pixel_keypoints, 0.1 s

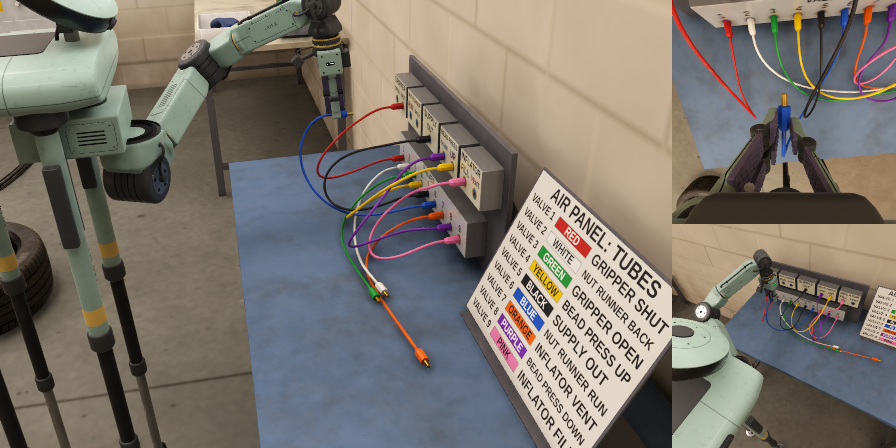R -1 -267 1602, 12 87 48, 9 47 -88, 14. Base. Camera 800, -4 -87 -49

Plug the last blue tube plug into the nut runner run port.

R514249521520320518521324526 B500500500
